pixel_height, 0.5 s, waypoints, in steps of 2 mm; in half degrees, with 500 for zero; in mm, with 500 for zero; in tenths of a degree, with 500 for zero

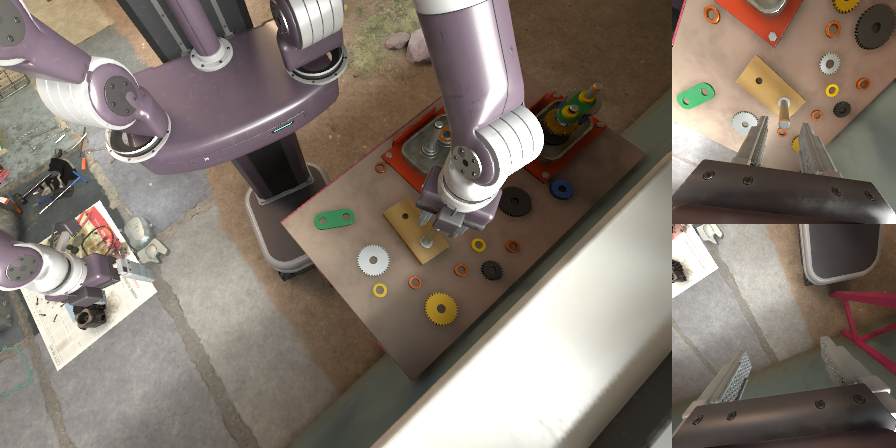R -485 591 89, 0 100 0, 91 0 42, 94. L 136 491 173, 0 100 0, 90 0 -43, 42. Base. Camera 1453, -8 94 34, 100 8 0

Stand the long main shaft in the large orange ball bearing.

R123285430 L431232451 B500500500
